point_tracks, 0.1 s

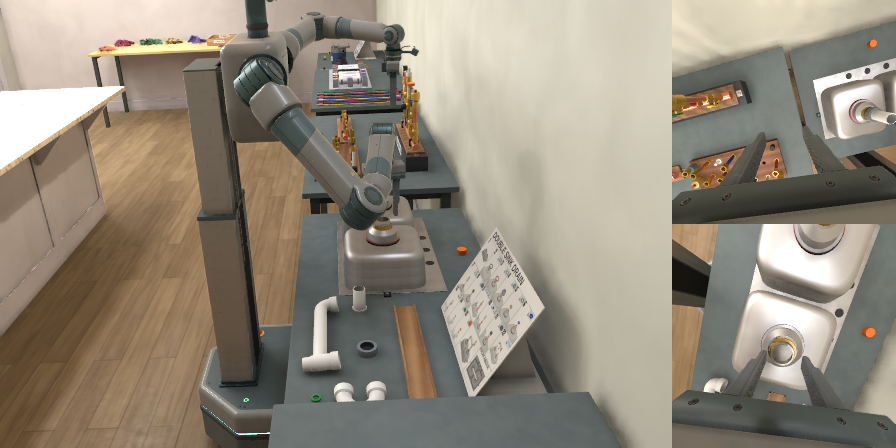R 153 -36 1904, 5 91 42, 99 -10 12, 63. L 227 -483 2365, 4 91 42, -10 42 -90, 67. Base. Camera 984, -4 -91 -42
0: (382.5, 176.3, 1.854)
1: (370.2, 212.9, 1.899)
2: (395.7, 210.3, 1.909)
10: (392.2, 70.7, 2.315)
11: (392.1, 103.9, 2.326)
12: (392.4, 98.8, 2.404)
base: (0.000, 0.000, 0.000)

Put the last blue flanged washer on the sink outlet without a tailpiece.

0: (395.5, 171.8, 1.822)
1: (382.6, 209.5, 1.864)
2: (408.8, 207.2, 1.872)
10: (392.2, 70.6, 2.315)
11: (392.1, 103.9, 2.326)
12: (392.4, 98.8, 2.404)
